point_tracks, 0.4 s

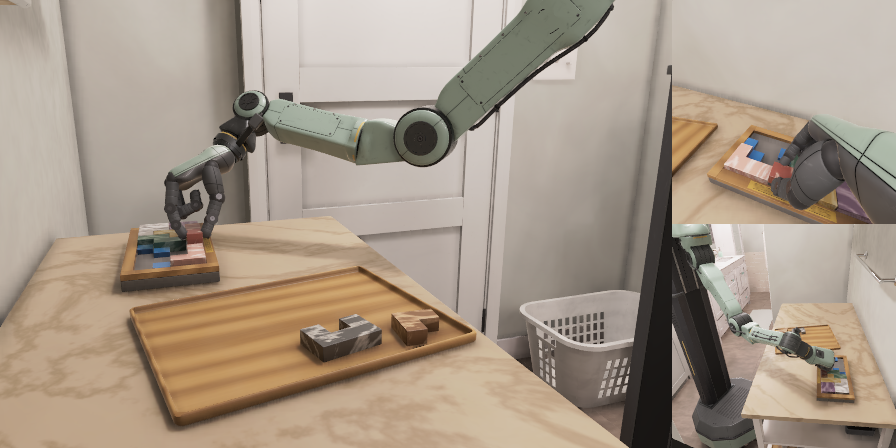R -251 10 979, 10 98 -20, -96 4 -26, 8, tips 19 38 148, 21 77 150, 8 54 75, -14 52 68. Base. Camera 316, -1 -97 -25
0: (190.9, 164.0, 1.002)
1: (202.2, 228.0, 0.982)
2: (185.8, 228.8, 0.975)
3: (0.019, 0.038, 0.148)
4: (0.021, 0.077, 0.150)
5: (0.008, 0.054, 0.075)
6: (-0.014, 0.052, 0.068)
base: (0.000, 0.000, 0.000)

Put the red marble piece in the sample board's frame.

0: (191.6, 165.6, 1.004)
1: (199.5, 229.7, 0.981)
2: (187.9, 230.1, 0.976)
3: (0.023, 0.073, 0.133)
4: (0.027, 0.043, 0.135)
